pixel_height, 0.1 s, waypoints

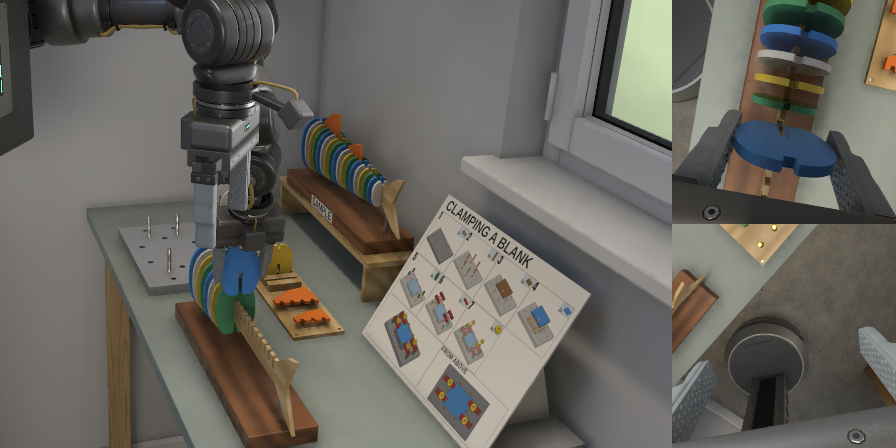R -99 393 995, 0 100 0, -19 0 -98, 110. L -112 652 1418, -11 96 26, 93 0 38, 64. Base. Camera 835, 2 37 93, 100 -7 0

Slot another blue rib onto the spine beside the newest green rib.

R222216443 L238298133500500499494 B500500500
